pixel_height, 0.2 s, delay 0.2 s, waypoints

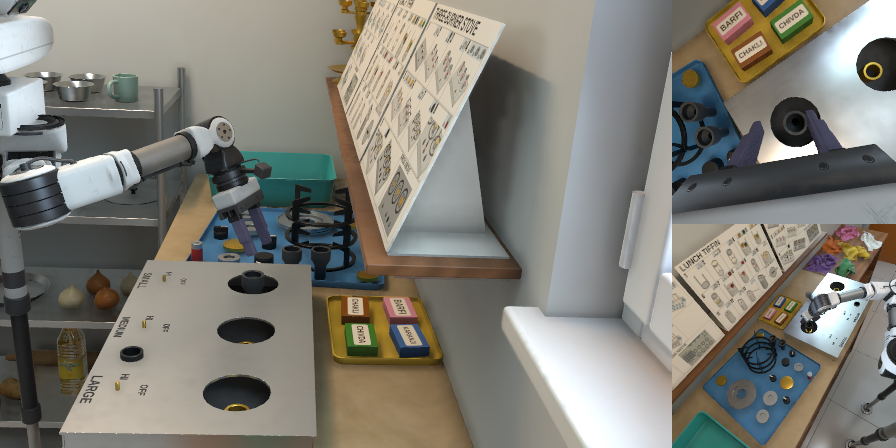R -126 520 1348, 41 90 -13, -32 1 -95, 59. Base. Camera 667, 2 33 94, 100 -5 0

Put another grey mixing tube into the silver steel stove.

R267237146510550518500 B499500500
